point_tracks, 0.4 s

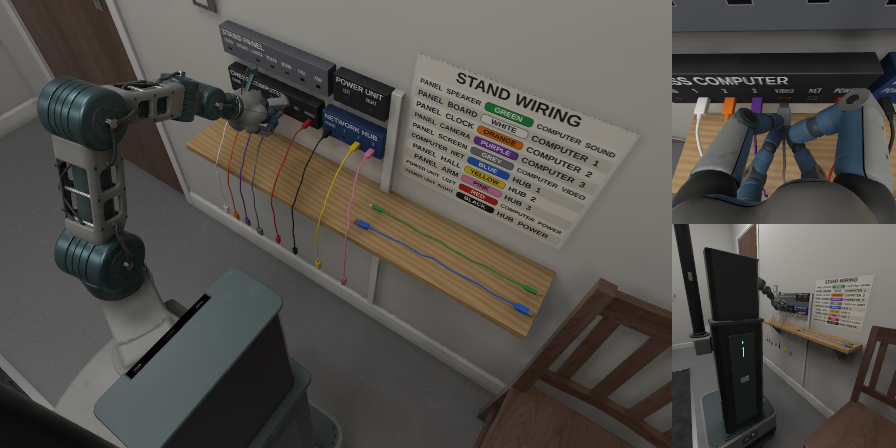R -171 -283 1180, 41 -9 91, 31 95 -4, 8, tips 0 -13 157, 21 0 125, 0 14 160, -14 0 160. Base. Camera 1693, 0 -61 -80
0: (242.9, 109.2, 1.071)
1: (268.4, 110.7, 1.181)
2: (271.6, 120.7, 1.180)
3: (0.000, -0.013, 0.157)
4: (0.021, 0.000, 0.125)
5: (0.000, 0.014, 0.160)
6: (-0.014, 0.000, 0.160)
base: (0.000, 0.000, 0.000)

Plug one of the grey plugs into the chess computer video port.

0: (244.1, 105.3, 1.066)
1: (268.4, 112.7, 1.179)
2: (270.3, 119.8, 1.177)
5: (0.000, 0.006, 0.156)
6: (-0.006, 0.000, 0.156)
